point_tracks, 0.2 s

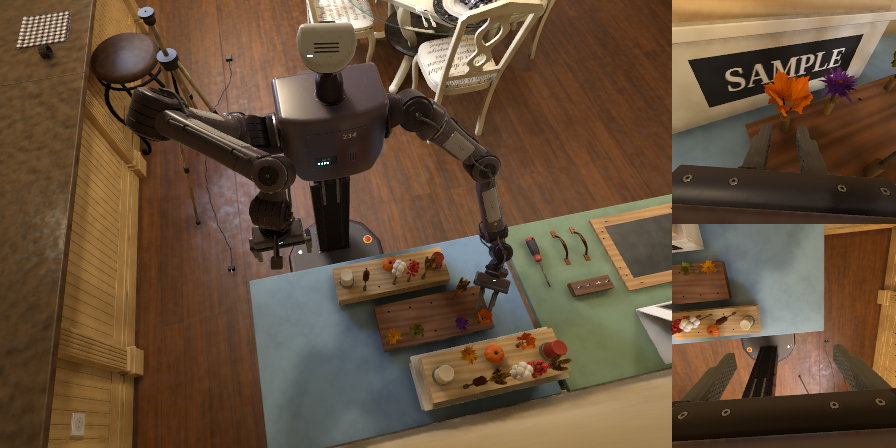R -126 69 991, 2 46 89, -98 18 -7, 110. L 521 298 1419, -27 96 4, -95 -27 17, 28. Base. Camera 1486, -3 -46 -89
0: (276.1, 229.7, 0.884)
1: (309.7, 246.2, 0.995)
2: (257.4, 256.2, 0.987)
10: (492.6, 274.9, 1.414)
11: (476.1, 305.5, 1.423)
12: (489.9, 309.7, 1.415)
base: (0.000, 0.000, 0.000)

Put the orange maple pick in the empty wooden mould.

0: (276.0, 229.9, 0.884)
1: (309.6, 246.4, 0.995)
2: (257.3, 256.4, 0.987)
10: (491.0, 279.9, 1.415)
11: (474.5, 310.4, 1.424)
12: (488.2, 314.6, 1.416)
